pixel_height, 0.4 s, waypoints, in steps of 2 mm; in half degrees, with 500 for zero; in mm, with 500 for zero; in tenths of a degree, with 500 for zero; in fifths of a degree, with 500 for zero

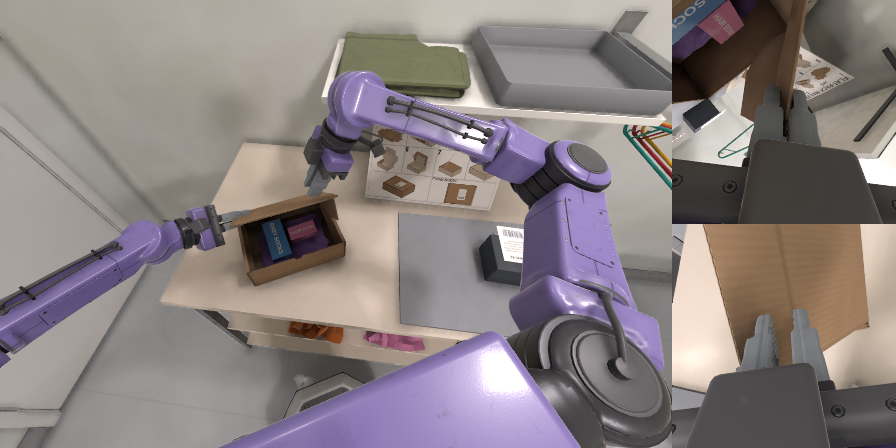R -49 411 401, -39 92 -1, -34 -13 93, 16. L -229 524 406, 70 37 61, -19 -73 66, 8. Base. Head -20 54. Camera 1470, 0 81 59, 100 0 0

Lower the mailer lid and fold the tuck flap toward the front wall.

R262202533500501501500 L244215473500500499492 B500500500 E499500
